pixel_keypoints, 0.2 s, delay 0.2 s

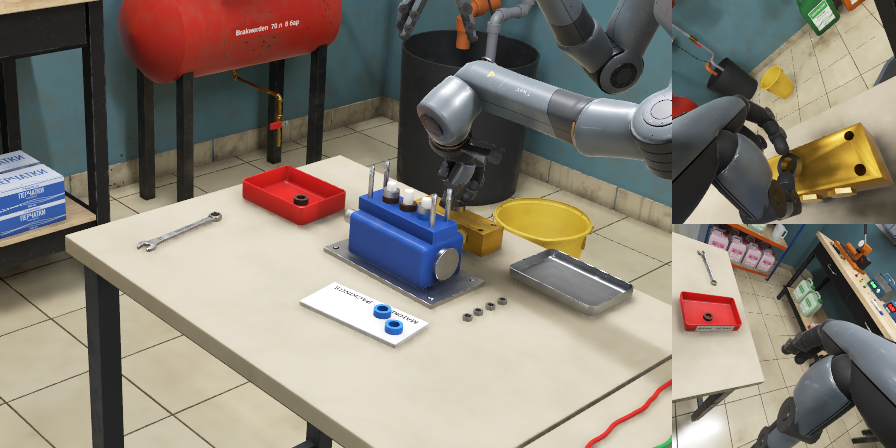R 179 -335 1960, -5 90 43, -100 -6 0, 96, tips 17 -13 122, 29 106 123, 6 107 125, -18 107 121. L 194 -32 1811, -17 86 48, -47 36 -80, 9, tips 17 -27 108, 25 -62 109, 6 -44 64, -13 -42 56. Base. Camera 787, 5 -90 -43

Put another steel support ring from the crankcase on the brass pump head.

R607125500 L634381503615483505619476501t500498498i500505498m500500500r500500500 B500500500
